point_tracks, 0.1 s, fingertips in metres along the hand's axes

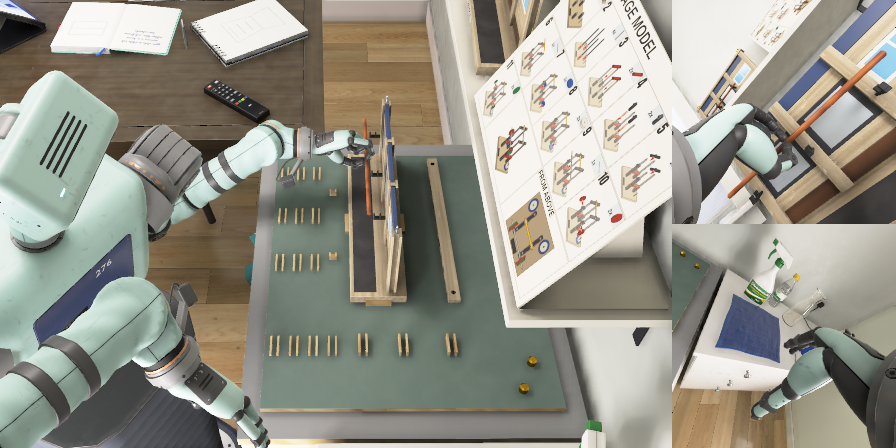R -131 244 878, 0 65 76, 85 40 -34, 81, tips 13 -10 103, 18 89 104, 3 90 105. L 65 -125 1404, 79 42 45, -61 52 59, 0, tips 15 -32 90, 15 -47 91, 5 -38 54. Base. Camera 1106, 0 -65 -76
0: (216.2, 373.1, 0.787)
1: (196.6, 401.5, 0.895)
2: (261.8, 441.8, 0.860)
3 thumb: (0.013, -0.010, 0.103)
4 index: (0.018, 0.089, 0.104)
5 middle: (0.003, 0.090, 0.105)
10: (319.4, 130.2, 1.350)
11: (364.7, 162.4, 1.410)
12: (371.2, 156.6, 1.398)
13 thumb: (0.015, -0.032, 0.090)
14 index: (0.015, -0.047, 0.091)
15 middle: (0.005, -0.038, 0.054)
base: (0.000, 0.000, 0.000)

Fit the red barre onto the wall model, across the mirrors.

0: (216.3, 373.0, 0.787)
1: (196.6, 401.4, 0.895)
2: (261.8, 441.8, 0.860)
10: (326.0, 133.4, 1.356)
11: (370.8, 165.4, 1.416)
12: (377.4, 159.6, 1.404)
13 thumb: (0.015, -0.034, 0.089)
14 index: (0.016, -0.045, 0.090)
